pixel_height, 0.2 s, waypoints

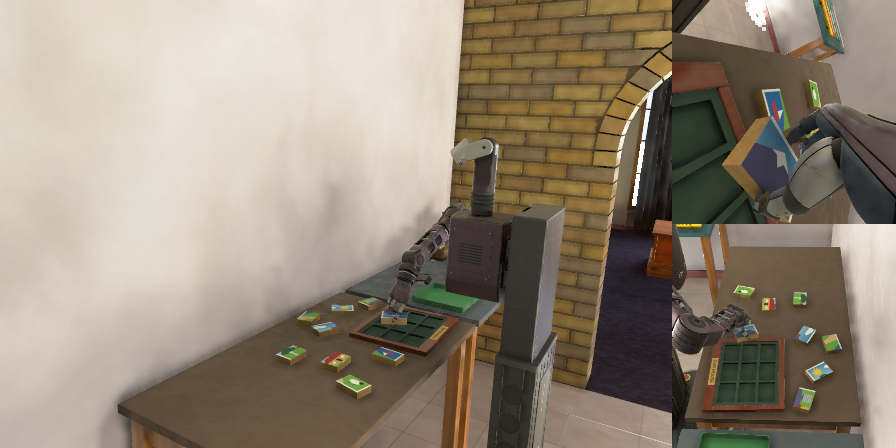R 216 669 1688, -34 94 9, -16 4 -99, 37, tips 13 5 105, 13 71 106, 5 38 53, -8 35 47, -18 35 43. Base. Camera 767, 1 21 98, 100 -3 0

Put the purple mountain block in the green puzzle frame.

R394311099500521499485t500513499i501488499m500500500r500500500l500499501 B500500500
